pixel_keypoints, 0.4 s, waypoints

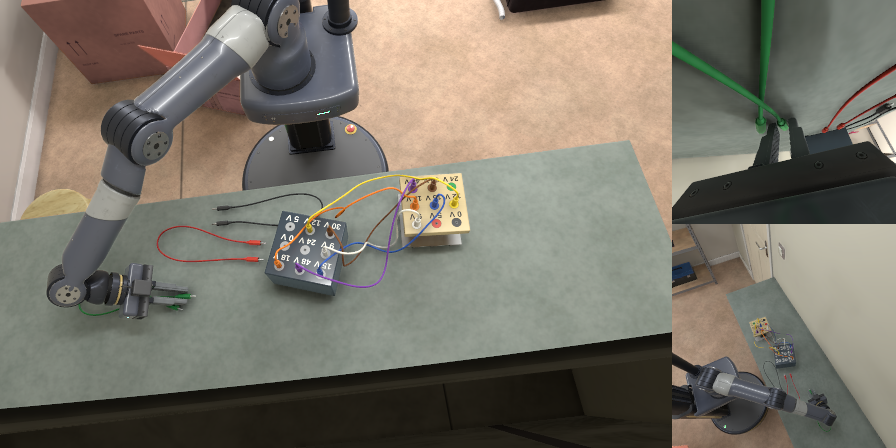R -351 163 990, 79 19 58, -3 -93 36, 16. Base. Camera 968, -8 -36 -93

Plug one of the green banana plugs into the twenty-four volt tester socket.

R288598500344618501345595501 B500500500
